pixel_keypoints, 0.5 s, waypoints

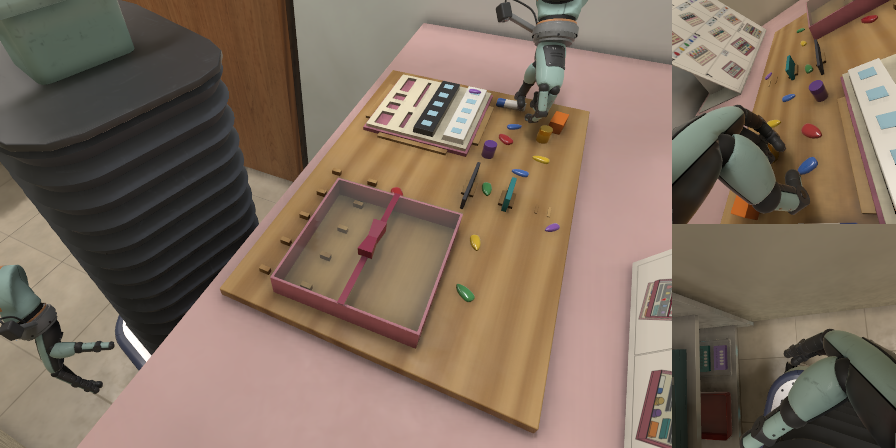R -410 250 738, 89 33 31, -42 85 33, 81, tips 13 -10 103, 18 89 104, 3 90 105. L 318 -184 718, -16 67 72, -6 -74 67, 14, tips 14 -20 90, 14 -57 92, 6 -36 62. Base. Camera 1255, -2 -67 -74

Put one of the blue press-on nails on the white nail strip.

R189687500273679500259742500t500500500i500500500m500500500 L724235500681330498687345502t501497500i499501500m499500500 B500500500
